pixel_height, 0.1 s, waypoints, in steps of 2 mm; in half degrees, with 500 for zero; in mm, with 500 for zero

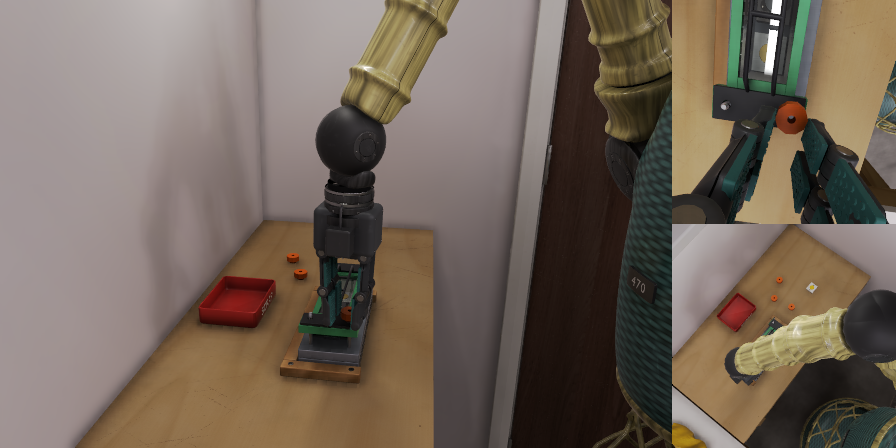R 17 377 714, -1 100 0, 96 1 -29, 25. Camera 1364, 0 34 94, 100 -1 0

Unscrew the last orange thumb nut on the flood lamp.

R359306494501388501496
